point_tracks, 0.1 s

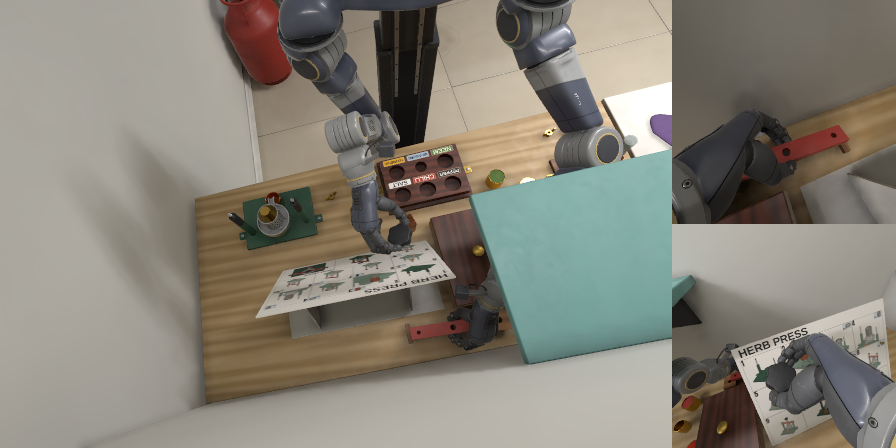R 132 23 747, 74 48 47, -43 88 -21, 42, tips 15 18 124, 24 74 125, 6 75 126, -10 43 56, -22 42 51. L 292 258 883, -33 26 91, -16 -96 22, 24, tips 15 -27 124, 23 -66 125, 7 -67 125, -10 -42 56, -22 -41 52. Base. Camera 999, -16 -31 -94
0: (357.2, 205.2, 0.690)
1: (403.4, 220.8, 0.754)
2: (391.9, 246.9, 0.741)
3: (0.015, 0.018, 0.124)
4: (0.024, 0.074, 0.125)
5: (0.006, 0.075, 0.126)
6: (-0.010, 0.043, 0.056)
7: (-0.022, 0.042, 0.051)
10: (487.1, 327.0, 0.774)
11: (450.5, 317.5, 0.888)
12: (454.6, 335.8, 0.878)
13: (0.015, -0.027, 0.124)
14: (0.023, -0.066, 0.125)
15: (0.007, -0.067, 0.125)
16: (-0.010, -0.042, 0.056)
17: (-0.022, -0.041, 0.052)
base: (0.000, 0.000, 0.000)

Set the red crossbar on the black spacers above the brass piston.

0: (357.3, 204.6, 0.690)
1: (402.1, 223.3, 0.752)
2: (393.3, 243.3, 0.742)
3: (0.017, 0.039, 0.120)
4: (0.023, 0.063, 0.123)
5: (0.006, 0.065, 0.123)
7: (-0.021, 0.042, 0.051)
10: (502.4, 323.7, 0.761)
11: (466.1, 317.7, 0.875)
12: (469.2, 329.9, 0.868)
13: (0.018, -0.057, 0.113)
14: (0.021, -0.051, 0.120)
15: (0.006, -0.051, 0.119)
16: (-0.010, -0.043, 0.056)
17: (-0.021, -0.040, 0.052)
